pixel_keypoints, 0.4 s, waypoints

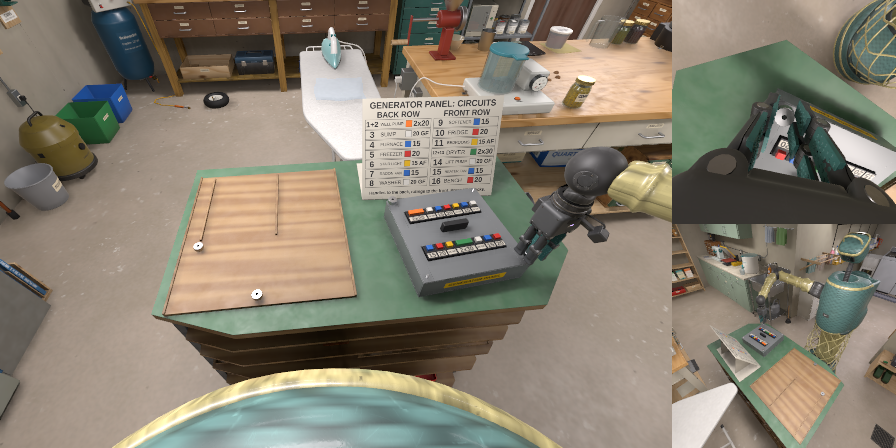R 458 61 715, -1 67 74, -94 26 -24, 23. Base. Head -1 48. Camera 1564, 0 -67 -74

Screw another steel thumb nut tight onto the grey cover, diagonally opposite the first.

R721485500698535498687540502 B500500500
